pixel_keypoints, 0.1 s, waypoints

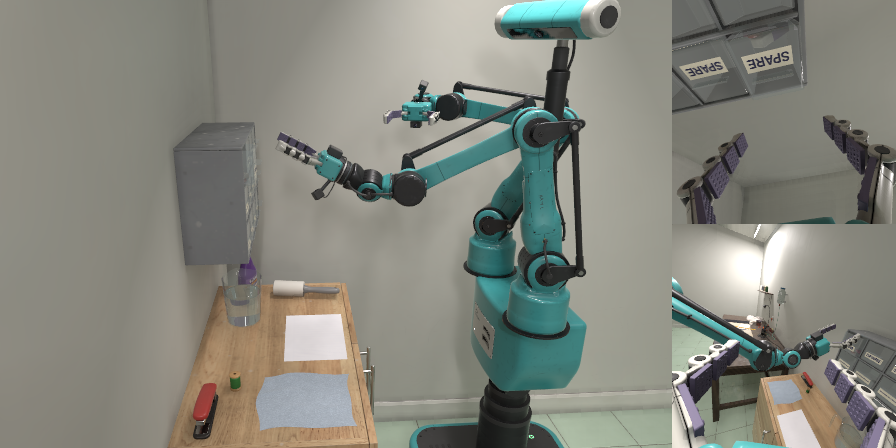R 204 -294 1504, -32 38 -87, -95 -9 31, 116. L -138 -205 1304, -88 -42 -21, 7 33 -94, 106. Camera 1620, 0 -94 -33

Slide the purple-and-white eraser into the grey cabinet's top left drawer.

R578333500594346500547344500 L504410503463385500462371507
